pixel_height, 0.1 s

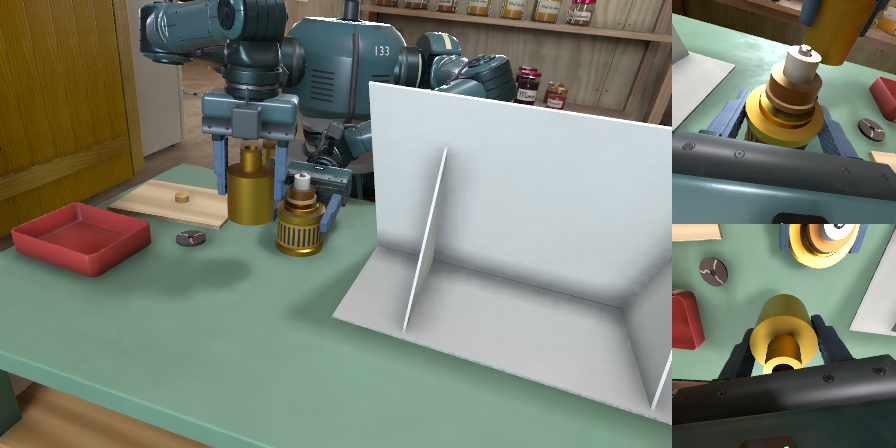R -93 235 557, -1 100 0, 100 1 0, 62. L -31 312 632, -24 25 -94, -97 0 25, 74. Base. Camera 364, 4 45 89, 100 -9 0

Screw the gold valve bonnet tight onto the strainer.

R270157162500482500491 L298216054500500500489 B500500500
